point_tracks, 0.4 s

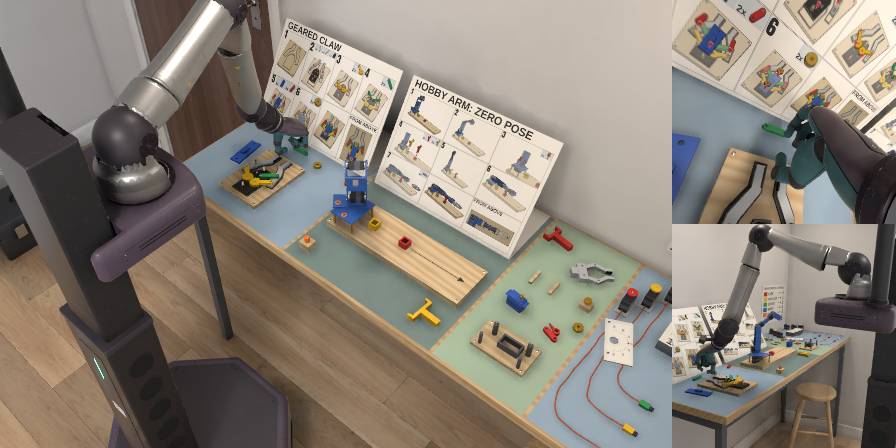R -122 -204 1903, 3 70 71, 80 -44 40, 14, tips 17 26 107, 18 67 108, 7 43 74, -10 40 66, -21 40 59. Base. Camera 1248, -3 -70 -72
0: (287.6, 114.1, 1.817)
1: (286.0, 151.8, 1.896)
2: (296.2, 146.9, 1.910)
3: (0.017, 0.026, 0.107)
4: (0.018, 0.067, 0.108)
5: (0.007, 0.043, 0.074)
6: (-0.010, 0.040, 0.066)
7: (-0.021, 0.040, 0.059)
base: (0.000, 0.000, 0.000)

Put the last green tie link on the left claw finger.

0: (296.7, 110.3, 1.835)
1: (295.6, 148.3, 1.912)
2: (304.0, 142.2, 1.930)
4: (0.018, 0.068, 0.108)
